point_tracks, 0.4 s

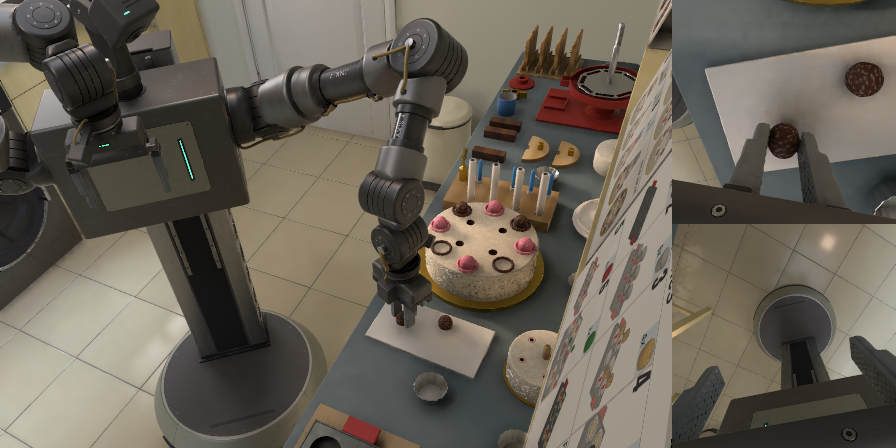R -339 -53 955, 10 74 66, -97 22 -9, 110. L 128 174 1109, 10 74 66, 60 48 -64, 26. Base. Camera 1758, -10 -74 -66
0: (101.3, 128.4, 0.875)
1: (167.9, 182.0, 0.961)
2: (88.3, 199.1, 0.948)
10: (400.1, 270.8, 1.030)
11: (410.2, 321.4, 1.094)
12: (394.0, 307.3, 1.124)
base: (0.000, 0.000, 0.000)

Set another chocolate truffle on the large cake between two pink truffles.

0: (101.0, 128.1, 0.875)
1: (167.7, 181.8, 0.961)
2: (88.1, 198.9, 0.949)
10: (436.2, 231.7, 1.001)
11: (444.2, 285.8, 1.066)
12: (427.2, 272.8, 1.094)
